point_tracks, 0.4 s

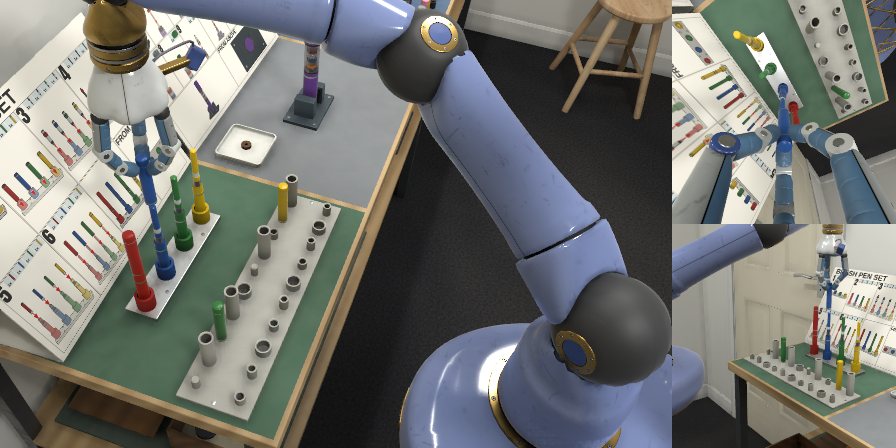R -240 -78 780, -8 66 75, 22 75 -63, 11, tips 0 -13 146, 11 7 147, -12 7 147. Base. Camera 801, 7 -65 -75
0: (124.7, 79.9, 0.690)
1: (141.2, 151.7, 0.790)
2: (141.7, 168.7, 0.771)
3: (0.000, -0.013, 0.146)
4: (0.011, 0.007, 0.147)
5: (-0.012, 0.007, 0.147)
base: (0.000, 0.000, 0.000)

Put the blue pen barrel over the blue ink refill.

0: (124.5, 80.9, 0.695)
1: (140.9, 154.2, 0.792)
2: (141.2, 165.3, 0.779)
3: (0.000, -0.005, 0.143)
4: (0.001, -0.001, 0.140)
5: (-0.001, 0.000, 0.140)
